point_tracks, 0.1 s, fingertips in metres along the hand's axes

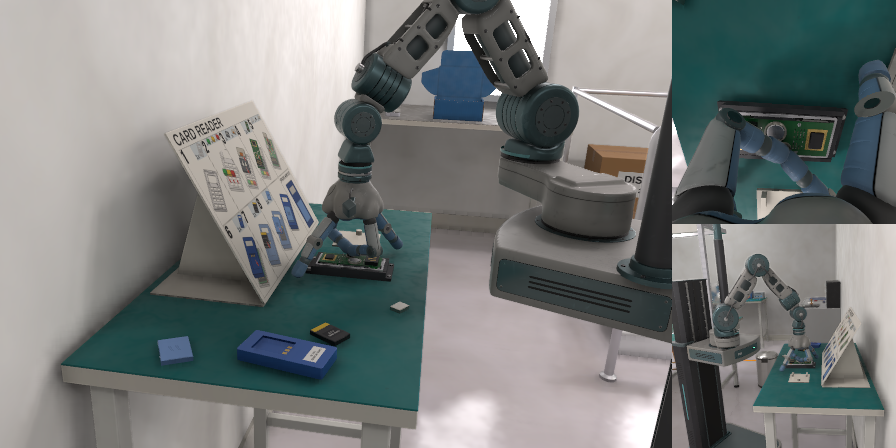R 26 71 1111, -4 95 32, -63 -28 73, 0, tips 0 -6 124, 118 0 143, 0 8 124, -121 0 141. Base. Camera 429, 3 -95 -32
0: (352.4, 199.2, 1.072)
1: (352.5, 263.2, 1.103)
2: (345.6, 259.7, 1.118)
3 thumb: (0.000, -0.006, 0.124)
4 index: (0.118, 0.000, 0.143)
5 middle: (0.000, 0.008, 0.124)
6 ring: (-0.121, 0.000, 0.141)
base: (0.000, 0.000, 0.000)

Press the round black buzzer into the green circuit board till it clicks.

0: (351.6, 207.6, 1.078)
1: (352.4, 271.0, 1.110)
2: (345.3, 267.4, 1.125)
3 thumb: (0.000, -0.005, 0.127)
5 middle: (0.000, 0.006, 0.126)
